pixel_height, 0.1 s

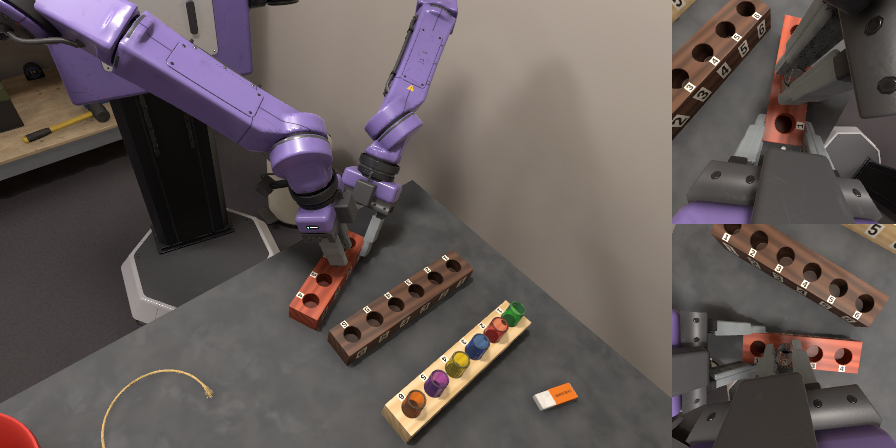R 54 574 434, 34 94 -7, -21 0 -98, 24. L 77 610 482, -26 82 -51, -89 0 45, 50. Camera 637, 6 76 65, 100 -8 0

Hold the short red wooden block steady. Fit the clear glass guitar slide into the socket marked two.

R338251059500500500490 L349240027500500500489
